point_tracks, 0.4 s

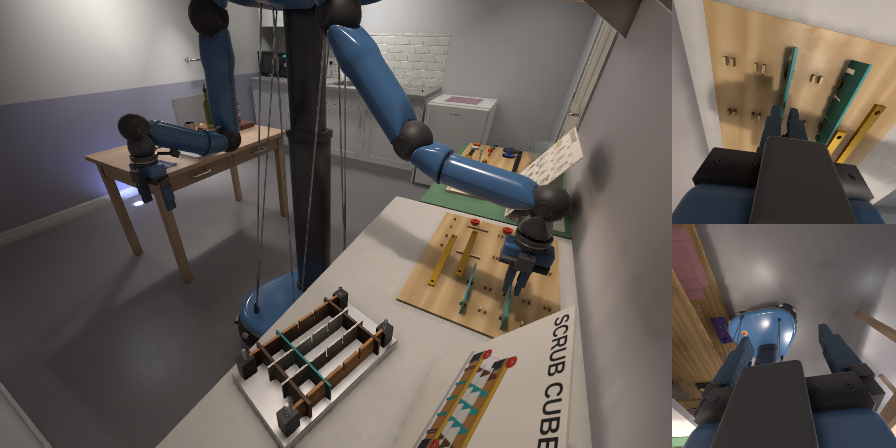R -543 -68 947, -1 85 52, -90 -24 37, 94. L 416 149 730, -1 85 53, -86 -28 42, 13. Base. Camera 1400, 1 -85 -53
0: (145.7, 163.6, 0.884)
1: (170.9, 204.9, 0.926)
2: (145.2, 197.0, 0.968)
10: (528.6, 244.8, 0.666)
11: (503.4, 283.5, 0.737)
12: (518.8, 288.5, 0.723)
base: (0.000, 0.000, 0.000)

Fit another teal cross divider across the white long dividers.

0: (145.6, 163.6, 0.884)
1: (170.8, 205.0, 0.926)
2: (145.2, 197.1, 0.968)
10: (526.3, 252.3, 0.675)
11: (501.7, 289.9, 0.745)
12: (516.9, 295.1, 0.731)
